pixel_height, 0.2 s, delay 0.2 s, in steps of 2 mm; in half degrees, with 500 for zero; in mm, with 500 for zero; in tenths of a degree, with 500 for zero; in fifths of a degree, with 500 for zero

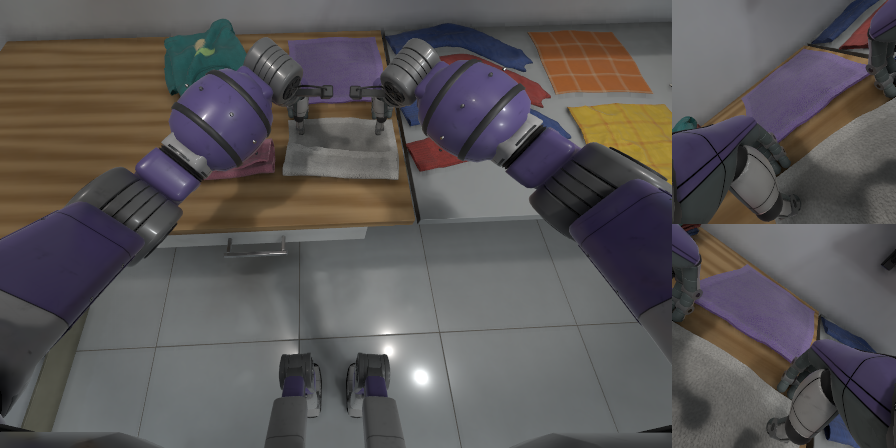R 98 486 480, 0 100 -3, 1 3 100, 33, tips 15 23 124, 21 71 125, 4 71 125, -13 71 122. L -80 487 481, 0 100 -4, -1 -4 -100, 35, tips 15 -22 124, 21 -72 125, 4 -72 125, -13 -71 122. Base. Head 0 66. Camera 1262, 0 91 41, 100 0 0

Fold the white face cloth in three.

R377122388500500500470t502524493i499486497m500492498r500495500 L301122388500500500466t502473493i500516497m500509498r500506500 B500500500
